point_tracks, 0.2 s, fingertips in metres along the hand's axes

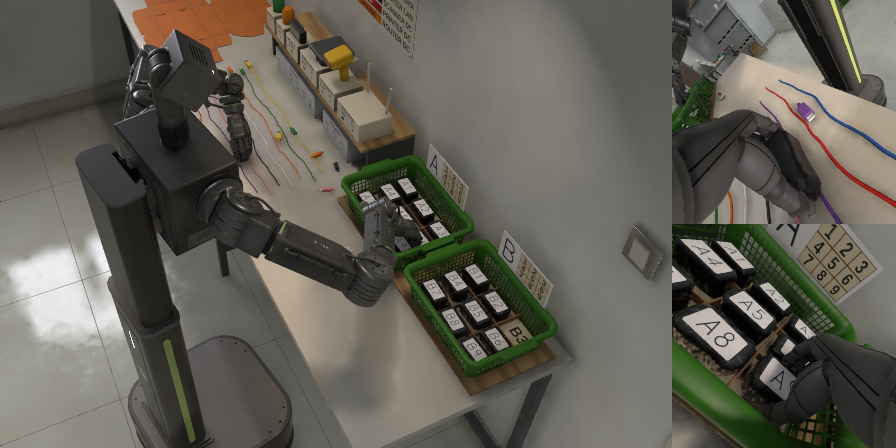R 177 55 2026, -6 69 72, 87 -32 38, 44, tips 13 9 104, 18 65 105, 3 65 106, -10 65 102, -23 63 92. L -311 -234 2329, -1 68 73, -30 -70 65, 80, tips 13 9 103, 17 -86 104, 3 -83 105, -11 -82 102, -23 -79 90. Base. Camera 2370, 1 -68 -73
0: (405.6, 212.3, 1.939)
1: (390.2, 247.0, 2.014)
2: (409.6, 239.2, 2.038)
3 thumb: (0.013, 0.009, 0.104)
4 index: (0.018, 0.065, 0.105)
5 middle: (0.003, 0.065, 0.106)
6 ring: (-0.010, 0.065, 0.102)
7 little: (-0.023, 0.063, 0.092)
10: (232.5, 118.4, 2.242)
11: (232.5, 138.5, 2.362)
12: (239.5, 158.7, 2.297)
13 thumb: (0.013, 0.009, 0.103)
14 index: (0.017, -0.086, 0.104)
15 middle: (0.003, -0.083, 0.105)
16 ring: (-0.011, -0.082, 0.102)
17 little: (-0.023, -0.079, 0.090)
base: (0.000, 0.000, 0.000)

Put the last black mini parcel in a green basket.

0: (405.5, 212.4, 1.941)
1: (389.8, 247.2, 2.015)
2: (409.9, 239.2, 2.040)
3 thumb: (0.013, 0.008, 0.104)
4 index: (0.018, 0.067, 0.105)
5 middle: (0.003, 0.068, 0.106)
6 ring: (-0.010, 0.068, 0.102)
7 little: (-0.023, 0.066, 0.092)
10: (232.4, 118.0, 2.241)
11: (233.0, 139.6, 2.356)
12: (238.9, 156.9, 2.301)
13 thumb: (0.012, -0.002, 0.106)
14 index: (0.017, -0.077, 0.106)
16 ring: (-0.011, -0.081, 0.102)
17 little: (-0.023, -0.080, 0.090)
